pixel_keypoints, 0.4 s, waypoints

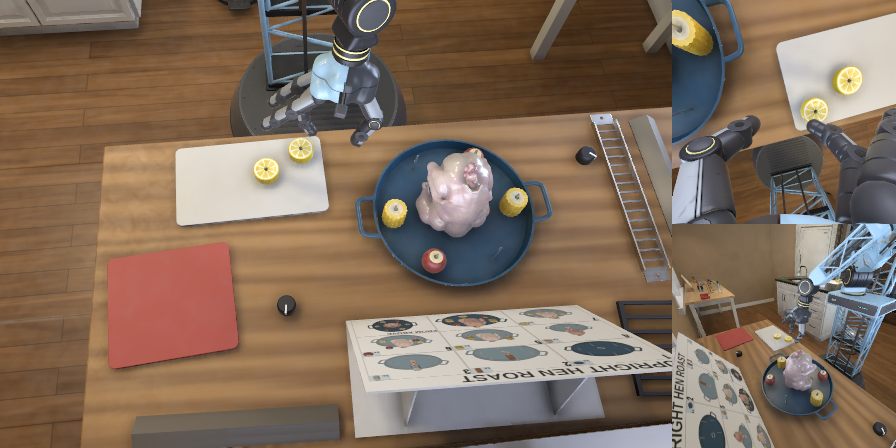R -3 -174 1019, -14 56 81, -98 -21 -3, 63, tips 0 -44 176, 30 125 157, 0 42 178, -30 124 157. Camera 949, 3 -40 -92

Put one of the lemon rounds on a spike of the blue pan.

R468307512488376518442367517t500500500i500500500m500500500r500500500
